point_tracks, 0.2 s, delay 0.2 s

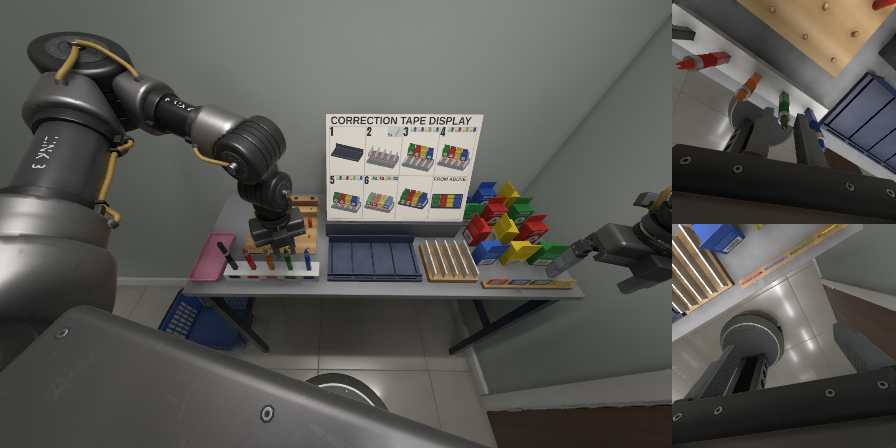R 478 103 422, 0 65 76, 96 21 -18, 110. L -128 69 566, 0 65 76, 93 -27 23, 25. Camera 597, 0 -65 -76
0: (658.3, 239.4, 0.331)
1: (549.6, 269.0, 0.434)
2: (629.9, 286.3, 0.411)
10: (274.8, 218.6, 0.475)
11: (293.1, 247.5, 0.571)
12: (275.6, 252.8, 0.561)

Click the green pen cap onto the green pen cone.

0: (658.0, 239.4, 0.331)
1: (549.5, 268.9, 0.434)
2: (629.8, 286.2, 0.411)
10: (273.4, 215.2, 0.470)
11: (291.6, 243.9, 0.569)
12: (274.7, 251.4, 0.554)
